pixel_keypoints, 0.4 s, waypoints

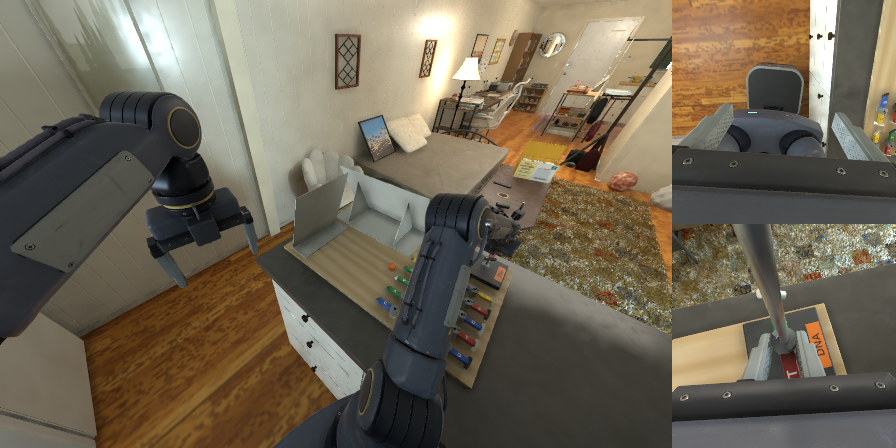R 568 87 800, 50 35 79, 62 49 -61, 26. L -203 65 390, 0 78 62, 80 -37 47, 110. Base. Camera 700, 0 -78 -62

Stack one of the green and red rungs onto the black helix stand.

R651538548647548532653552553 L356468501 B500500500
